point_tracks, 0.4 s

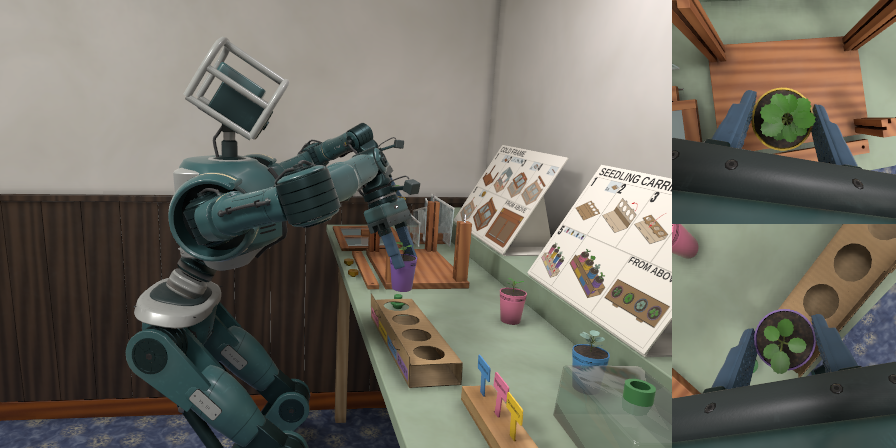R 142 72 1089, 35 94 -2, -52 17 -84, 55. L 175 -70 1501, 52 85 7, -22 22 -95, 55. Base. Camera 459, 2 -97 -22
0: (383.1, 203.7, 1.092)
1: (411.0, 253.9, 1.120)
2: (396.1, 262.2, 1.058)
10: (374.9, 162.2, 1.493)
11: (395.1, 200.7, 1.466)
12: (398.0, 196.2, 1.537)
base: (0.000, 0.000, 0.000)

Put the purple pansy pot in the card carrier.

0: (382.9, 203.4, 1.092)
1: (410.0, 254.0, 1.117)
2: (396.8, 261.5, 1.061)
10: (374.7, 162.1, 1.493)
11: (395.2, 200.3, 1.470)
12: (397.8, 196.3, 1.533)
base: (0.010, -0.067, 0.003)
